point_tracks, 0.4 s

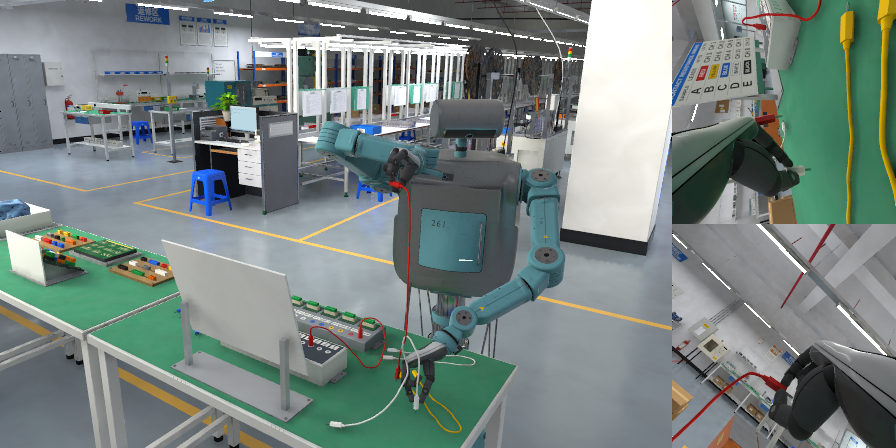R 123 -90 1223, -46 74 -49, -32 -65 -69, 0, tips 18 35 106, 19 56 108, 6 45 62. L 195 420 1297, -13 89 -43, 99 10 -9, 1, tips 15 -35 124, 16 -57 126, 6 -44 74. Base. Camera 832, 1 -96 -28
0: (409.3, 148.6, 1.282)
1: (389.7, 187.0, 1.231)
2: (387.5, 180.7, 1.216)
3: (0.018, 0.035, 0.106)
4: (0.019, 0.056, 0.108)
5: (0.006, 0.045, 0.062)
10: (418.2, 346.9, 1.349)
11: (419.4, 396.4, 1.296)
12: (410.9, 395.3, 1.298)
13: (0.015, -0.035, 0.124)
14: (0.016, -0.057, 0.126)
15: (0.006, -0.044, 0.074)
base: (0.000, 0.000, 0.000)

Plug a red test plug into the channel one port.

0: (409.3, 148.5, 1.282)
1: (389.7, 186.9, 1.230)
2: (387.6, 180.7, 1.217)
3: (0.020, 0.052, 0.097)
4: (0.023, 0.039, 0.094)
5: (0.006, 0.045, 0.063)
10: (418.1, 346.8, 1.349)
11: (419.2, 396.3, 1.296)
12: (410.9, 395.3, 1.298)
13: (0.018, -0.061, 0.113)
14: (0.021, -0.032, 0.114)
15: (0.006, -0.044, 0.068)
